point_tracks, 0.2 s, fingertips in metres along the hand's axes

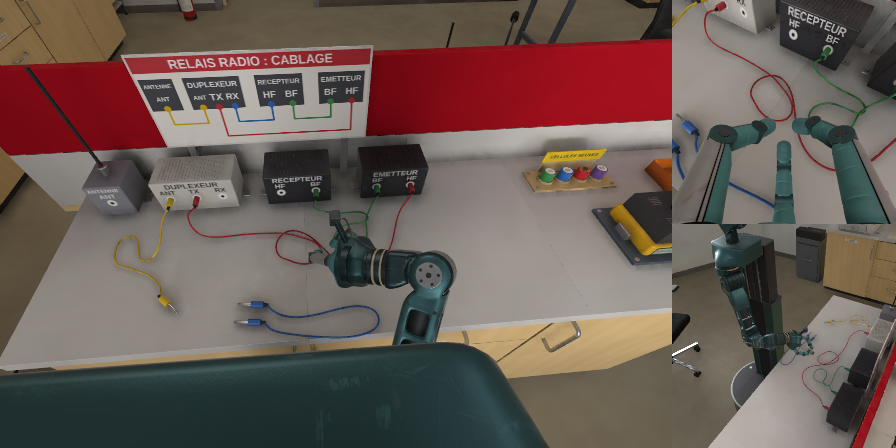R -13 61 671, -41 -6 91, 91 0 41, 24, tips 0 -20 153, 17 10 152, -18 10 152. Base. Head 86 52. Camera 653, 0 -61 -79
0: (356.2, 261.8, 0.562)
1: (319.2, 252.6, 0.662)
2: (338.5, 251.8, 0.680)
3 thumb: (0.000, -0.020, 0.153)
4 index: (0.017, 0.010, 0.152)
5 middle: (-0.018, 0.010, 0.152)
base: (0.000, 0.000, 0.000)
head: (1.499, 0.909)

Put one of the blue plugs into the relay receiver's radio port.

0: (346.5, 270.8, 0.555)
1: (302.8, 267.3, 0.643)
2: (321.5, 268.8, 0.667)
3 thumb: (0.000, -0.021, 0.152)
4 index: (0.018, 0.010, 0.152)
head: (1.496, 0.909)
